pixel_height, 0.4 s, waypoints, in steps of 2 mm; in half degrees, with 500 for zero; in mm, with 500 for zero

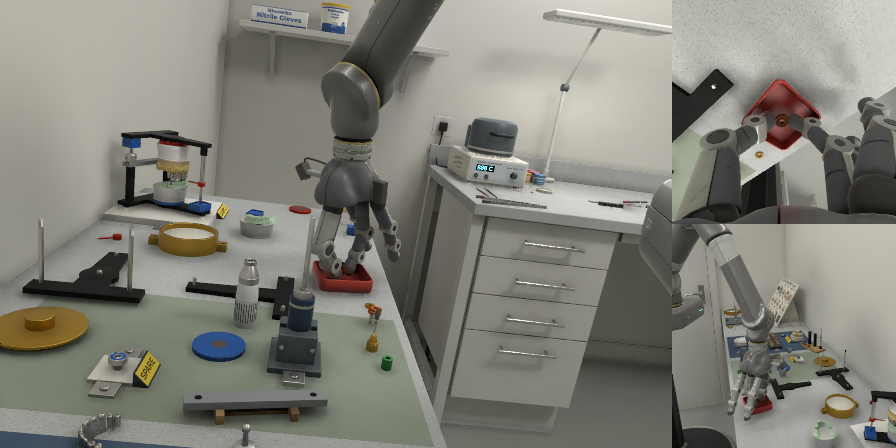R 51 289 827, 7 99 8, 62 -10 78, 15, tips 0 -23 176, 30 103 172, 0 15 178, -30 103 172. Camera 1181, 4 26 96, 99 -13 0

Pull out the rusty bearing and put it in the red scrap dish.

R342264446500500500510t500494500i500496502m500505500r500496502
